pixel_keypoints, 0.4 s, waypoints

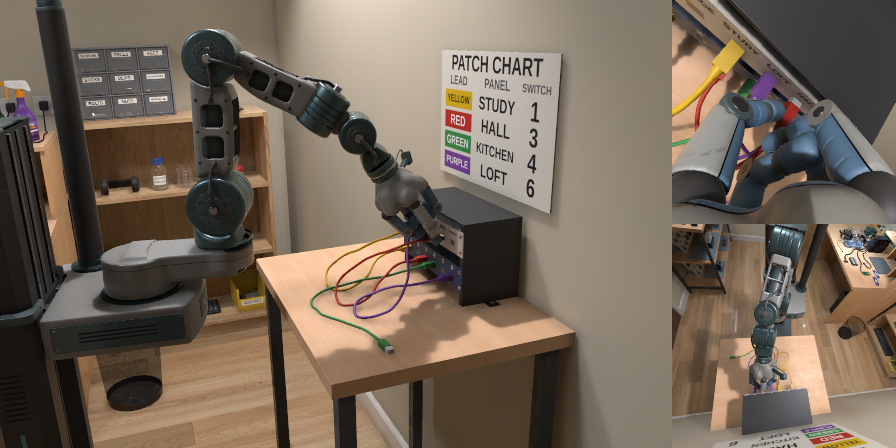R 189 22 1210, 58 73 35, 28 22 -93, 8, tips 0 -12 157, -15 0 129, 0 14 159, 23 0 97. Base. Camera 1372, -4 -95 -30

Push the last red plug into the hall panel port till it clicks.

R560448500589511505598519496t500490500i497500497m500505500r501500502 B500500500
